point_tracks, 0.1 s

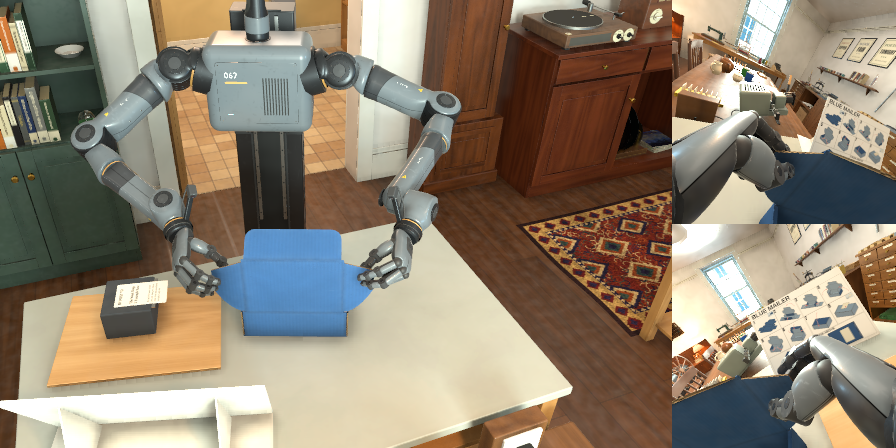R -249 108 1306, 85 53 0, -34 53 -78, 36, tips 17 21 123, 26 73 125, 6 74 124, -15 73 121. L 60 112 1307, -85 53 -2, -35 -53 77, 0, tips 17 -36 123, 24 -50 124, 6 -52 123, -14 -43 56. Base. Camera 1829, 1 -81 -58
0: (170.5, 244.0, 1.306)
1: (224.4, 266.1, 1.328)
2: (211.7, 281.8, 1.284)
3: (0.017, 0.021, 0.123)
4: (0.026, 0.073, 0.125)
5: (0.006, 0.074, 0.124)
6: (-0.015, 0.073, 0.121)
10: (410.4, 245.5, 1.309)
11: (361.2, 272.7, 1.314)
12: (364.9, 278.4, 1.299)
13: (0.017, -0.036, 0.123)
14: (0.024, -0.050, 0.124)
15: (0.006, -0.052, 0.123)
16: (-0.014, -0.043, 0.056)
base: (0.000, 0.000, 0.000)

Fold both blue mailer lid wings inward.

0: (171.7, 244.7, 1.307)
1: (225.5, 266.9, 1.328)
2: (212.8, 282.5, 1.284)
4: (0.026, 0.073, 0.124)
10: (410.5, 245.4, 1.309)
11: (361.3, 272.7, 1.314)
12: (365.0, 278.3, 1.299)
13: (0.020, -0.053, 0.117)
14: (0.023, -0.042, 0.121)
15: (0.006, -0.045, 0.120)
16: (-0.013, -0.043, 0.056)
